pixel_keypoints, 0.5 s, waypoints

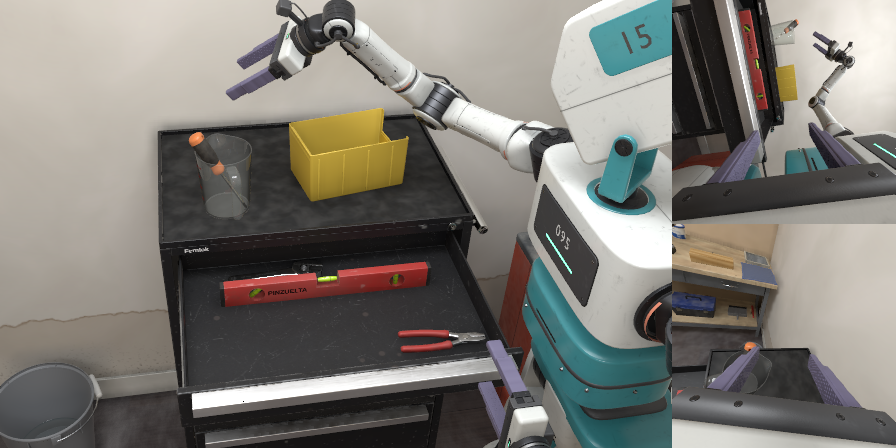R -198 -301 1601, -79 31 53, 14 -75 65, 90. L 262 245 1320, -18 -59 79, 3 -80 -59, 90. Camera 1123, 3 -80 -60

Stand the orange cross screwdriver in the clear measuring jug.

R447241500397304500409254500 L679797500658679500648747500
